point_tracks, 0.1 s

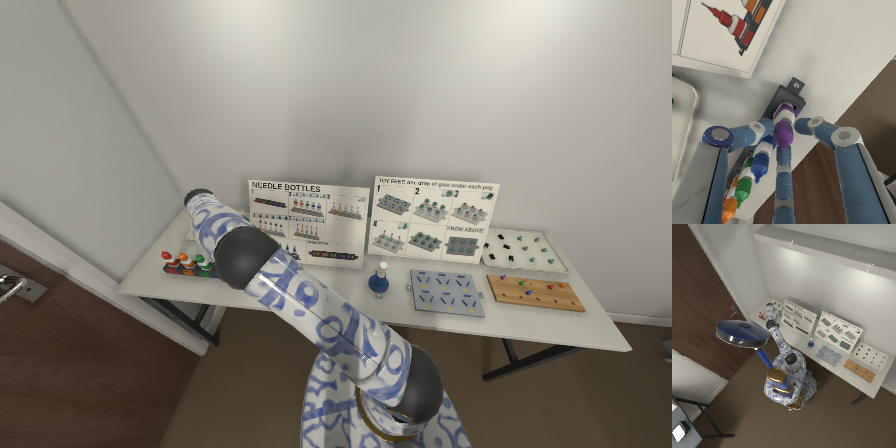R -344 122 752, 0 70 71, -10 71 -70, 27, tips 0 -22 146, 19 11 147, -19 11 147. Base. Camera 1507, 0 -69 -73
0: (219.5, 235.7, 0.667)
1: (235.5, 253.7, 0.769)
2: (229.6, 265.3, 0.736)
3: (0.000, -0.022, 0.146)
4: (0.019, 0.011, 0.147)
5: (-0.019, 0.011, 0.147)
base: (0.000, 0.000, 0.000)

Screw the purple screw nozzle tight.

0: (219.4, 235.8, 0.667)
1: (232.1, 254.1, 0.768)
2: (233.1, 264.9, 0.737)
5: (-0.018, 0.010, 0.147)
